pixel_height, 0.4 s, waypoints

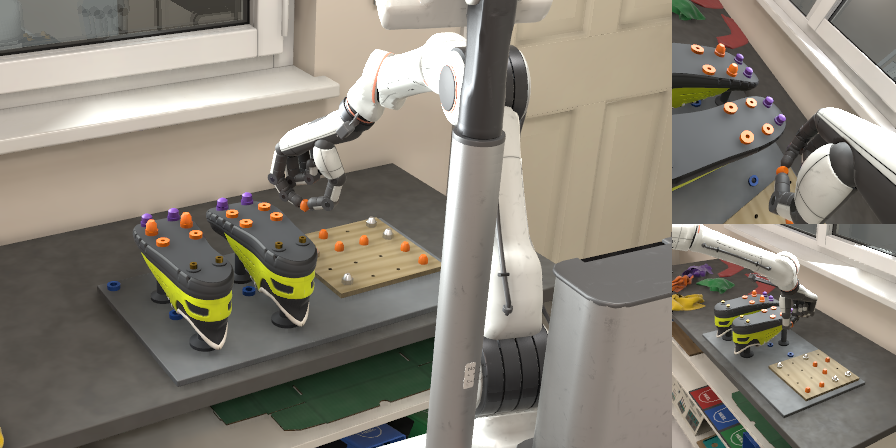R -23 835 1782, 0 100 1, -88 -1 48, 2, tips 24 49 154, 26 81 157, 9 64 89, -15 61 80, -31 59 73. Base. Camera 981, 2 44 90, 100 -4 0

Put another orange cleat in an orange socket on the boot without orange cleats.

R258194184500500500498t501506498i501493497m500500500r500501500l501499500
